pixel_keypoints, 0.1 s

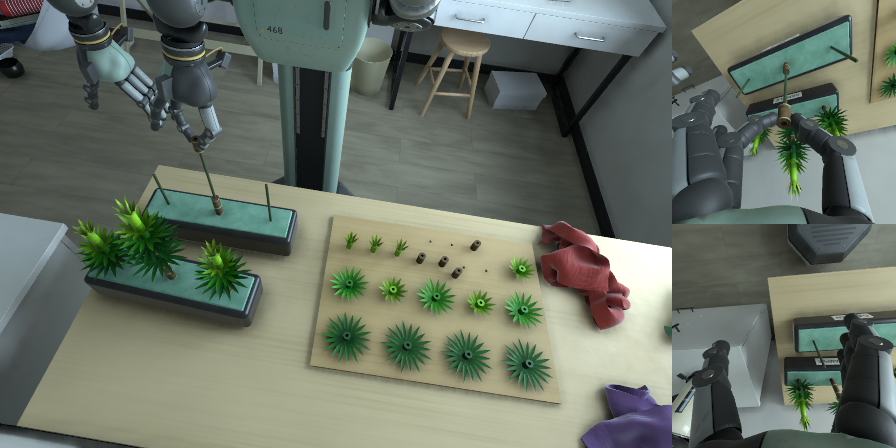R -436 -242 778, -8 55 83, 99 16 -1, 126, tips 0 -75 145, 23 74 147, 0 74 147, -23 74 147. L -251 -155 668, -17 63 76, 83 51 -24, 11, tips 0 15 145, 23 -78 145, 0 -14 146, -23 -78 145. Base. Camera 805, 8 -54 -84

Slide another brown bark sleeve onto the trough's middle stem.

R267247500258318500326335500t500500500i500500500m500500500r500500500 L352277500365374502356366498t500491497i500500500m500513495r500500500 B500500500
